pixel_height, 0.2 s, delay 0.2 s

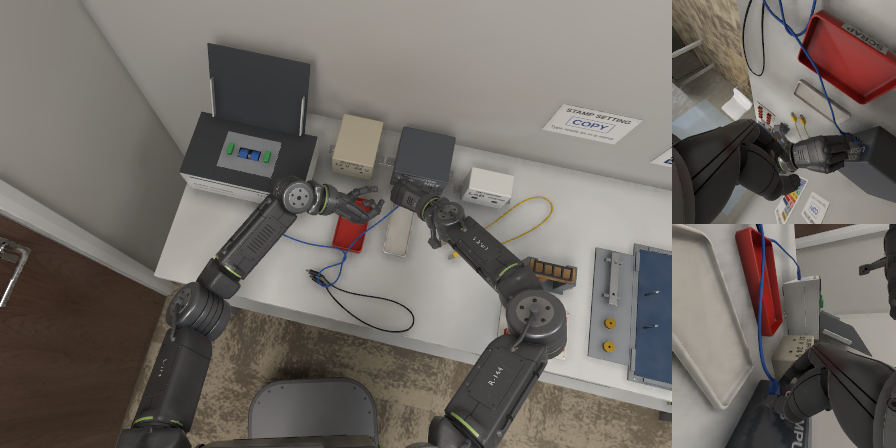R 174 1109 450, 10 74 67, -97 -8 23, 5, tips 16 26 104, 14 49 106, 6 37 52, -8 36 47, -18 35 43. L 96 986 382, 79 21 58, -44 -47 77, 10, tips 13 -23 104, 13 -55 106, 5 -36 62, -8 -34 55, -18 -33 50. Base. Camera 1159, 1 95 31, 100 -1 0

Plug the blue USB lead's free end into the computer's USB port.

R403186045501501500495t500525490i505474487m500500500r500500500l500500500 L376195172500500500501t500500500i499501500m500500500r500500499l500500499 B500500500
